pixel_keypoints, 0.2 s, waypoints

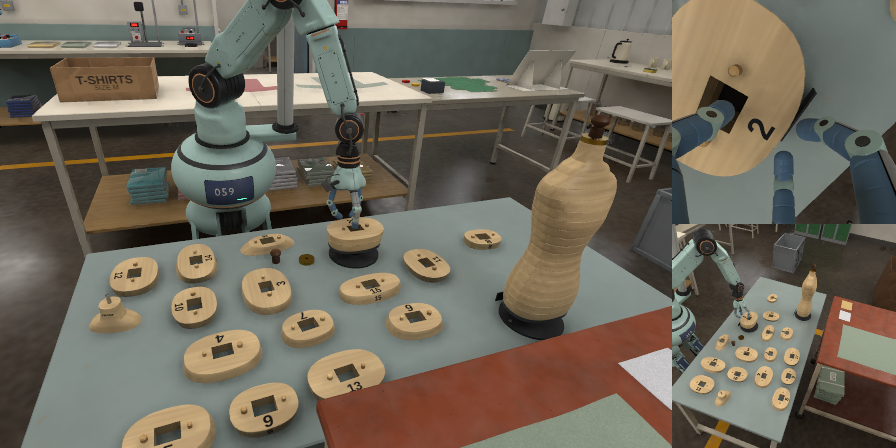R 33 -23 1147, -1 90 44, -34 -41 84, 48, tips 0 -54 147, 18 10 147, -18 10 146. Base. Camera 635, 3 -87 -49

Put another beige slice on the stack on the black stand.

R509420484512487488505474483t500500500i500500500m500500500
